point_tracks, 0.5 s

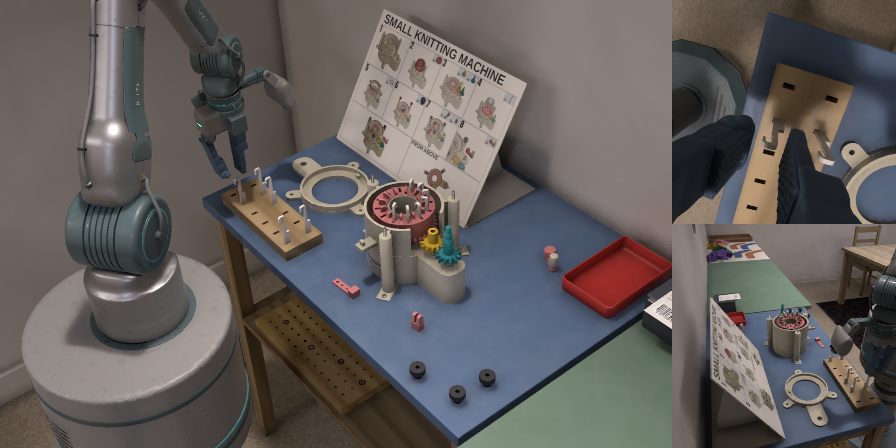R -194 -114 1818, 9 77 64, 81 -43 41, 23. Base. Camera 1160, -8 -77 -63
0: (226.6, 113.7, 1.741)
1: (227.1, 169.5, 1.809)
2: (245.5, 160.8, 1.826)
base: (0.000, 0.000, 0.000)

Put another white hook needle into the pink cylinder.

0: (228.6, 130.1, 1.762)
1: (229.0, 184.8, 1.829)
2: (247.1, 175.9, 1.847)
